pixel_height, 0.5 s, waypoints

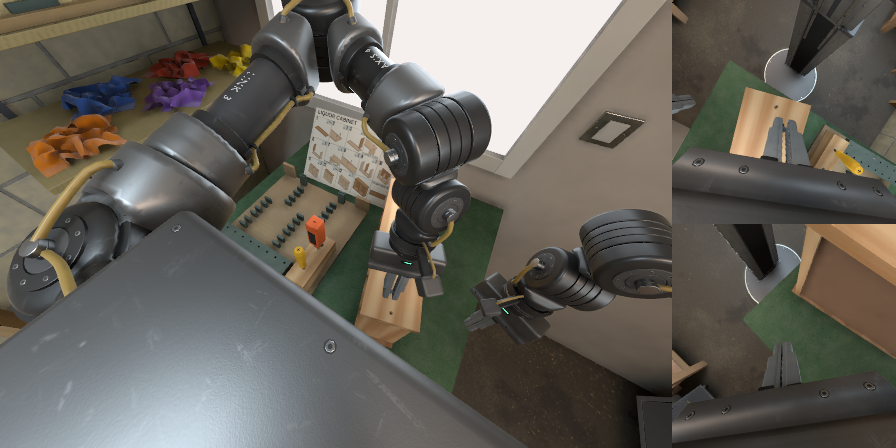R 293 518 98, -22 97 -12, -47 0 88, 0. L 104 419 135, -8 96 -29, -97 -1 24, 7. Base. Head 34 55. Camera 762, 0 82 57, 100 0 0

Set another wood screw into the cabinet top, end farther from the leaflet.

R471322243500500500505 L394311334499507499493 B500500500
